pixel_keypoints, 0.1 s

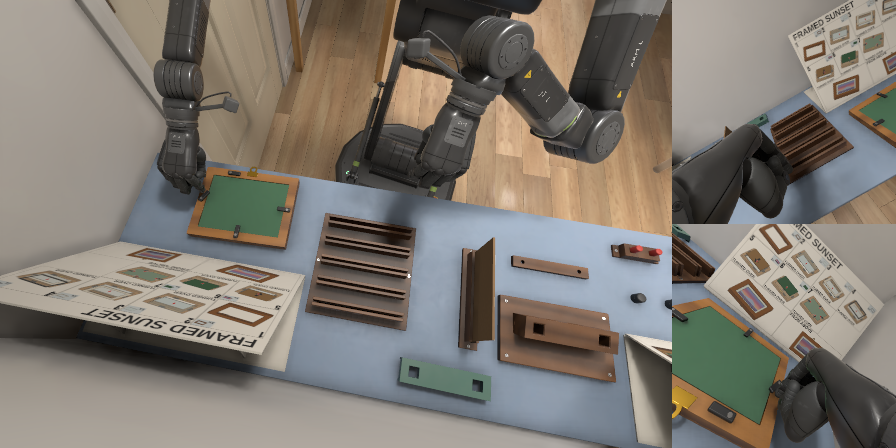R -307 -82 721, -3 53 84, -14 83 -53, 0, tips 21 44 80, 18 48 125, 6 44 74, -10 40 66, -22 39 60. L 142 -93 581, -22 30 93, 21 -91 35, 0, tips 21 -44 80, 17 -48 124, 6 -44 74, -10 -40 67, -23 -39 60. Base. Camera 1446, 1 -35 -94

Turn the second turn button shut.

R350389498370442498367452498t500500500i500500500m500500500r500500501l500500500 L589366529557412522555426522t501500500i500499501m500500500r500500500l500500500 B500500500
